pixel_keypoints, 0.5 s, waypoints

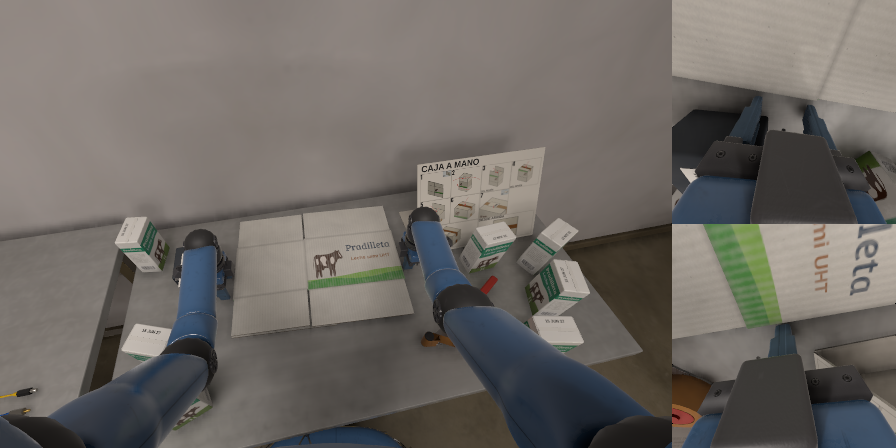R 229 130 998, 0 62 78, -13 -78 62, 0. L -335 188 953, 0 62 78, 13 78 -62, 60. Base. Head 0 52. Camera 880, 0 -62 -78

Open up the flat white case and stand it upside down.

R578529505571565504570557504 L379563506389611506392576505 B500500500
